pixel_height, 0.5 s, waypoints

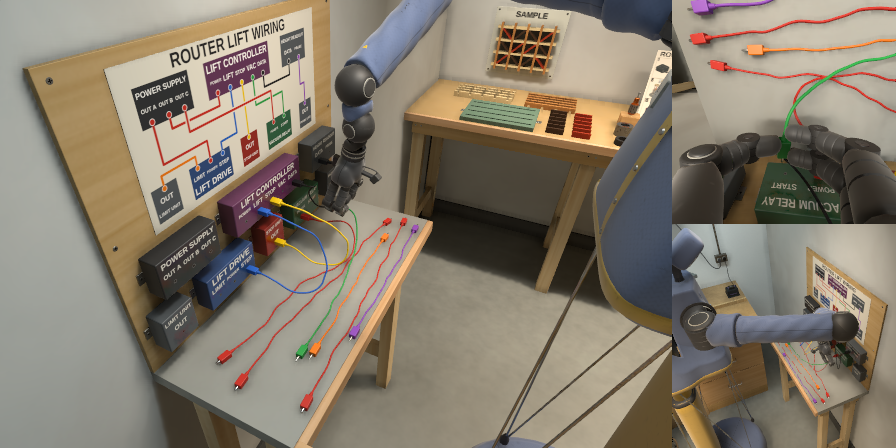R 15 646 994, -14 97 20, -54 10 -84, 5, tips 0 -15 159, 15 10 162, -15 15 162. Base. Camera 768, 0 58 81, 100 0 0

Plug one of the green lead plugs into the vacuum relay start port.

R327209090501487500495t500526480i500477483m500475483 B500500500
